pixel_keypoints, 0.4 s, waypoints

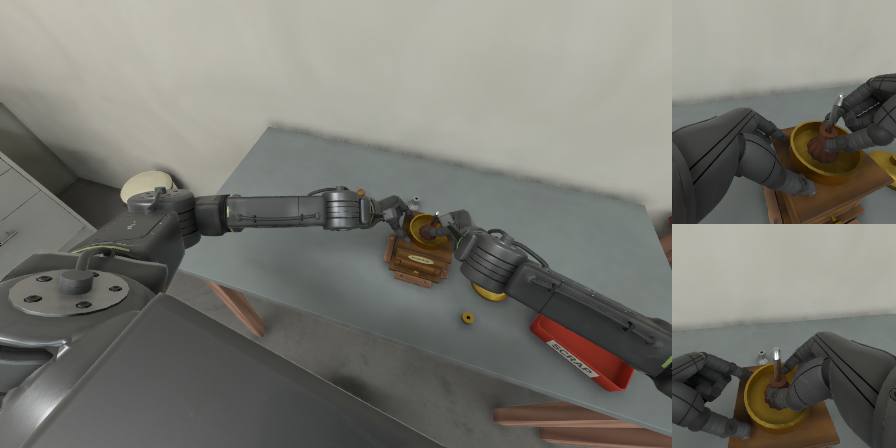R 210 4 599, -46 7 88, 71 -57 42, 9, tips 13 24 105, 12 55 106, 6 37 63, -8 34 55, -18 33 50. L 161 4 633, 64 60 47, -32 77 -54, 41, tips 19 -3 106, 16 -74 108, 5 -38 53, -9 -36 47, -18 -35 43. Base. Camera 626, 0 -58 -81

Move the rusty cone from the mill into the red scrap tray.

R647493500592505503598496497t503528488i505473488m500500497r500500497l501501497 L539453508566516514570492502t495494500i497504500m500500500r500501501l500500500 B500500500
